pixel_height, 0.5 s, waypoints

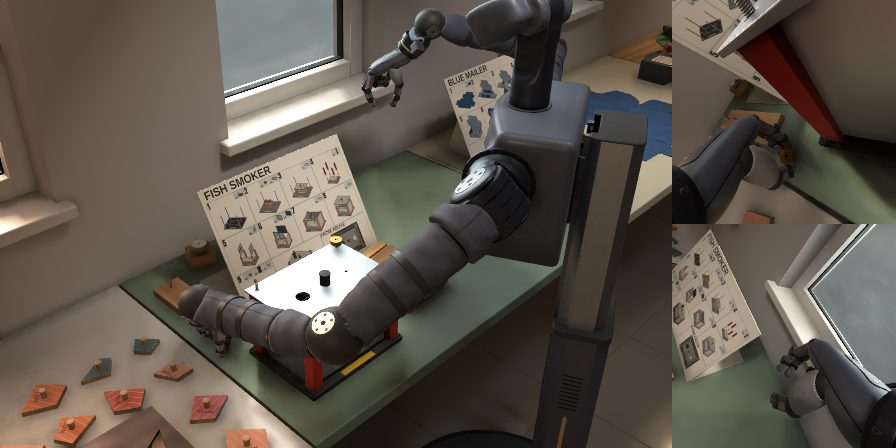R 110 729 1761, 0 100 1, -98 0 18, 32, tips 15 23 125, 24 70 125, 6 70 125, -10 40 66, -22 39 60. L -252 1046 1207, 0 100 0, 1 0 -100, 18, tips 16 -32 124, 24 -66 125, 7 -65 125, -10 -40 60, -21 -39 55. Base. Camera 1062, -1 53 85, 100 1 0

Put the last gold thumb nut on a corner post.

R383100332500500500499t500500500i500500500r500500500l500500500 L220338038500500500485t501489497i499507498m500504499r500499497l500499497 B500500500
